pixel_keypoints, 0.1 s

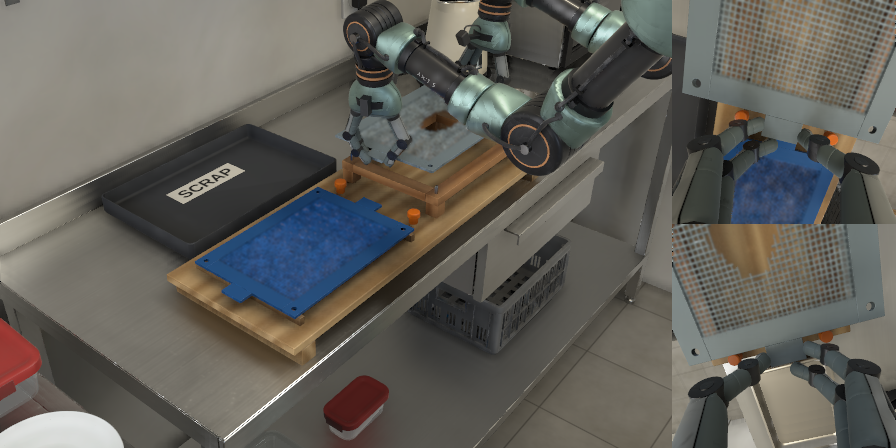R 282 -258 1613, -8 86 50, -62 -43 66, 26, tips 0 -23 144, 12 28 147, -12 14 144. L 70 -116 1405, 6 78 63, 88 26 -40, 26, tips 0 23 144, 12 -28 147, -12 -14 144. Base. Camera 1715, -1 -83 -55

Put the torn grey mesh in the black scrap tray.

R637178502633273505622265499t500511496i500483496m500500500 L520265503530362504514356500t500489496i500517496m500500500
